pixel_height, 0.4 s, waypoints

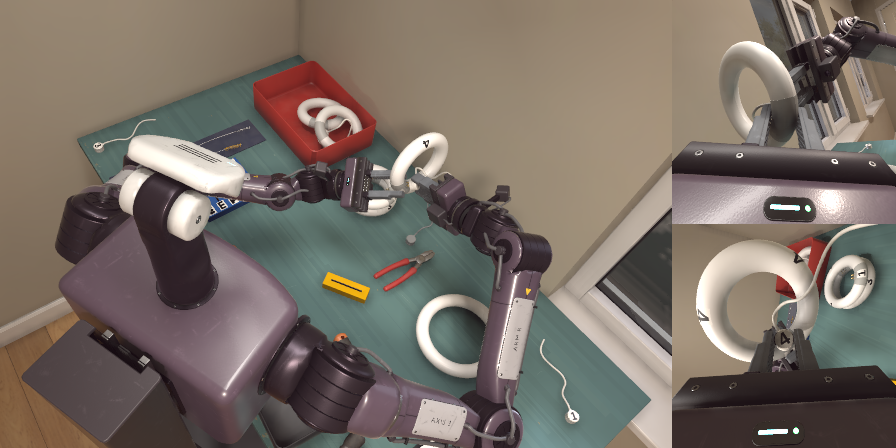R 242 821 697, -48 37 80, 41 90 -17, 24. L 204 842 712, 86 -42 -29, -10 41 -91, 29. Base. Camera 1134, 7 81 58, 100 -8 0

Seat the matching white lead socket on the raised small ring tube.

R415184309500500500477 L398184292500500500471 B500500500
